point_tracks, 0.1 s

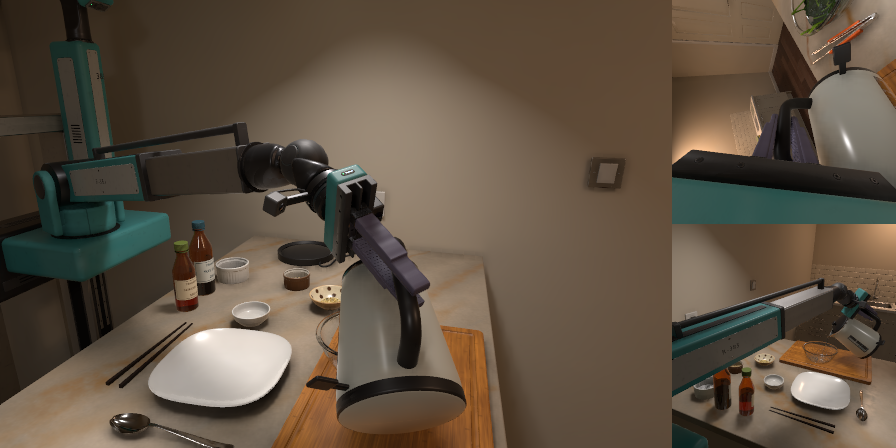R 88 77 496, 51 63 -59, -5 71 70, 23. Camera 488, 0 -96 -28
0: (355.6, 224.4, 0.567)
1: (415.0, 278.9, 0.481)
2: (408.3, 301.3, 0.511)

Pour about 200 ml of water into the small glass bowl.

0: (353.7, 219.3, 0.568)
1: (410.7, 279.3, 0.490)
2: (407.6, 289.8, 0.504)
